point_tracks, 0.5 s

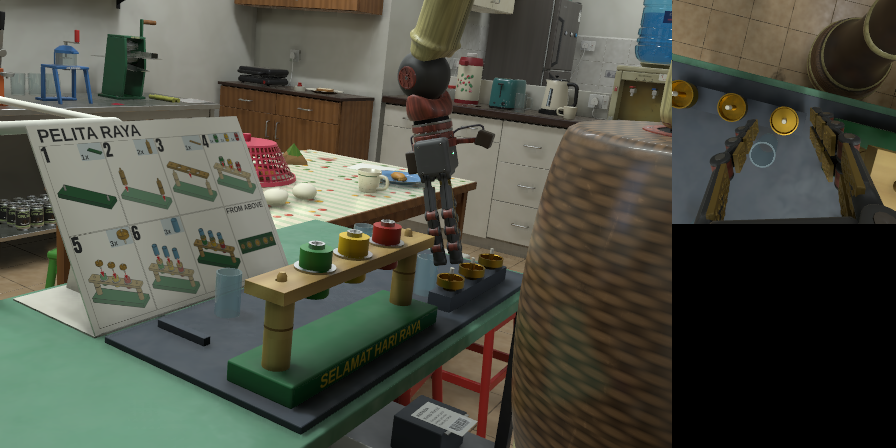R 187 37 1135, 18 97 16, -31 21 -93, 67. Camera 410, 9 -96 -25
0: (438.6, 173.0, 1.116)
1: (454.1, 239.2, 1.176)
2: (445.6, 252.2, 1.095)

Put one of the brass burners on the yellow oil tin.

0: (437.6, 190.5, 1.123)
1: (453.0, 255.4, 1.183)
2: (444.5, 269.6, 1.102)
